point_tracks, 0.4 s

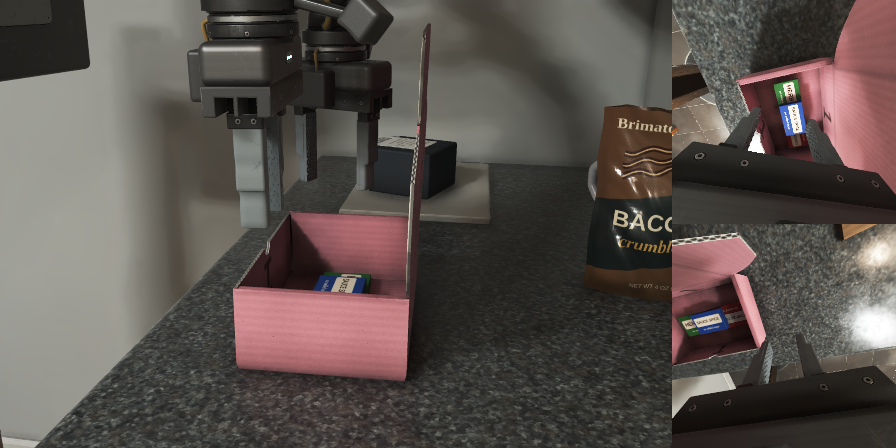R -55 -16 535, 2 95 31, -14 31 -94, 34. L 0 -55 776, 1 95 30, 83 16 -53, 63. Base. Camera 333, 0 -95 -31
0: (253.0, 36.8, 0.499)
1: (270.1, 192.2, 0.561)
2: (252.8, 212.3, 0.510)
10: (334.6, 59.8, 0.739)
11: (367.9, 177.6, 0.754)
12: (304.4, 167.9, 0.798)
base: (0.000, 0.000, 0.000)

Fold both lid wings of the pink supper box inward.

0: (272.2, 33.4, 0.492)
1: (284.6, 189.4, 0.561)
2: (295.6, 213.4, 0.494)
10: (337.9, 31.1, 0.827)
11: (345.0, 140.0, 0.827)
12: (333.4, 127.7, 0.902)
